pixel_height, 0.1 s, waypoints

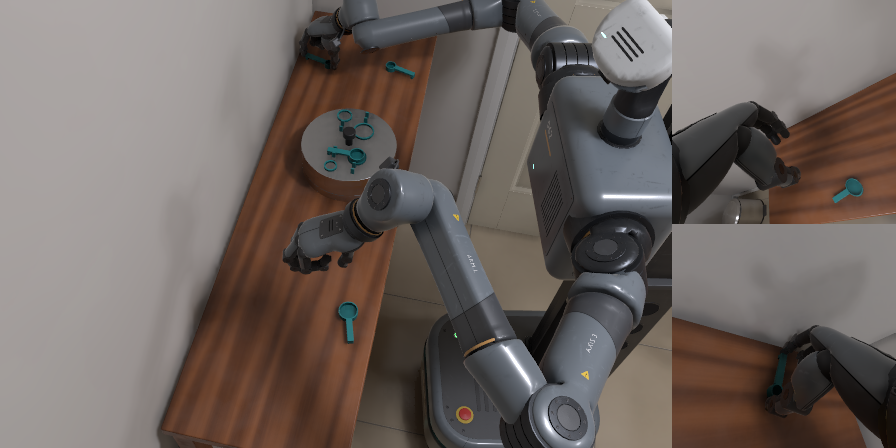R -35 1192 1306, 0 100 1, -78 -1 63, 44, tips 16 7 124, 28 92 125, 6 44 72, -13 41 63. L -19 953 572, 0 100 -2, 100 0 -1, 47, tips 17 -15 123, 26 -78 124, 6 -78 124, -13 -41 66. Base. Camera 1209, 0 83 56, 100 0 0

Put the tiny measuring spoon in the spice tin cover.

R320056019500499500485t501510500i499490500m500500496r500500496 L322260256500501501500t500500500i500500500m500500500r500500500 B500500500
